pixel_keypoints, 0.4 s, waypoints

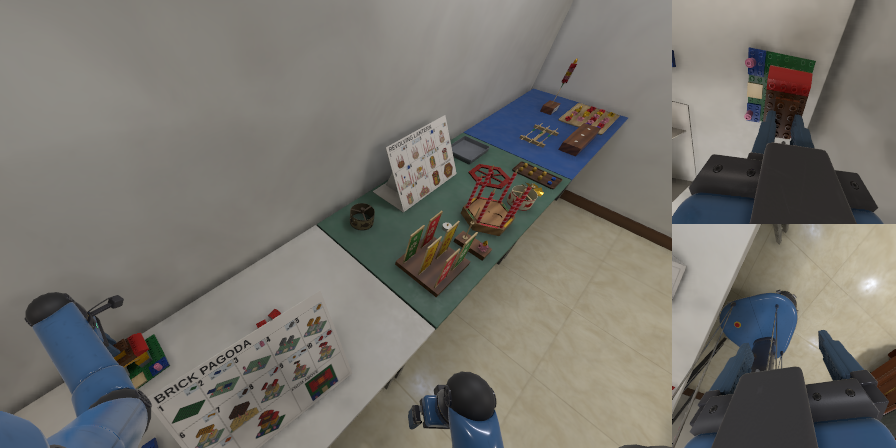R 221 438 649, 0 68 73, 100 2 -2, 94. L -607 336 789, 0 68 73, -68 -54 50, 24. Base. Camera 929, 0 -68 -73

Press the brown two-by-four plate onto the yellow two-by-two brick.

R613775500 L250660512277682503278691519 B500500500
